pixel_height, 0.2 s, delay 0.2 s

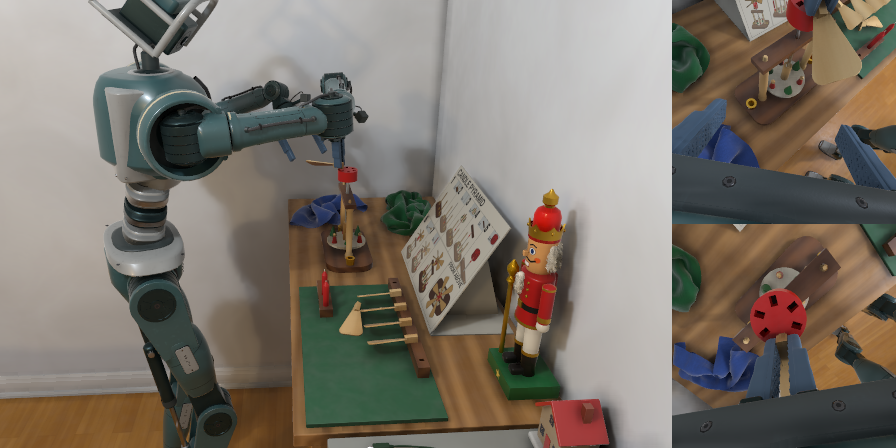R 15 504 1577, 8 100 -2, -42 1 -91, 10. L -77 515 1698, 46 74 -49, -73 0 -68, 110. Base. Camera 773, 0 40 92, 100 -1 0

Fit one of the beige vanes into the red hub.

R338162267500500501490 L306152258 B500500500
